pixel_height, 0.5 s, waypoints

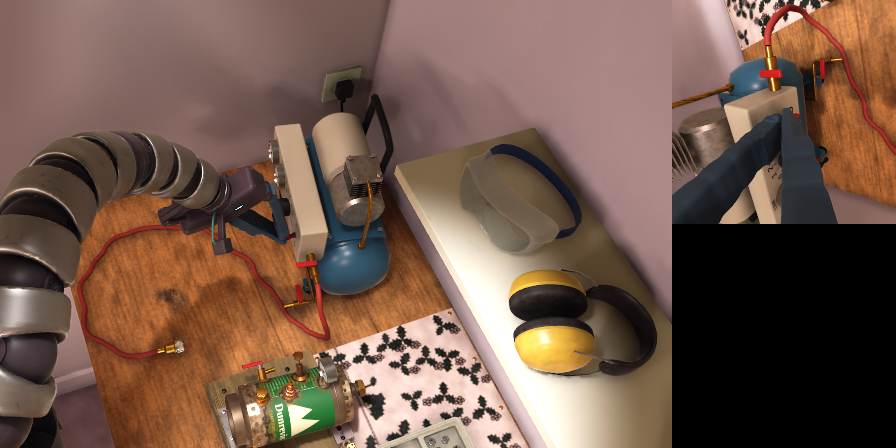R 42 1220 805, 62 77 15, -74 64 -20, 0. Camera 1443, 10 82 56, 99 -12 0

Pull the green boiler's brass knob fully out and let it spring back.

R275225268495501506501
